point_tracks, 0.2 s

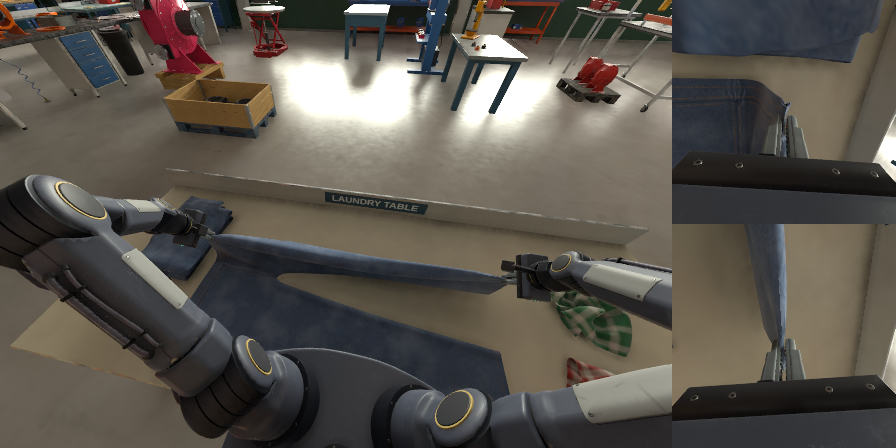R 501 161 654, 8 29 95, 18 -95 27, 4. L -441 40 783, 9 28 96, 19 -95 26, 6. Base. Head 11 49. Camera 1582, 0 -66 -75
0: (538.8, 275.7, 0.540)
1: (506.5, 282.4, 0.651)
2: (506.4, 274.0, 0.658)
10: (183.9, 225.2, 0.668)
11: (210.2, 231.0, 0.787)
12: (207.8, 238.0, 0.780)
base: (0.000, 0.000, 0.000)
head: (0.200, 0.851)

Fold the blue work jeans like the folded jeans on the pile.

0: (540.1, 276.7, 0.537)
1: (507.7, 282.6, 0.648)
2: (507.5, 275.2, 0.654)
10: (182.4, 225.5, 0.665)
11: (208.9, 231.2, 0.783)
12: (206.6, 237.9, 0.777)
base: (-0.049, 0.000, -0.001)
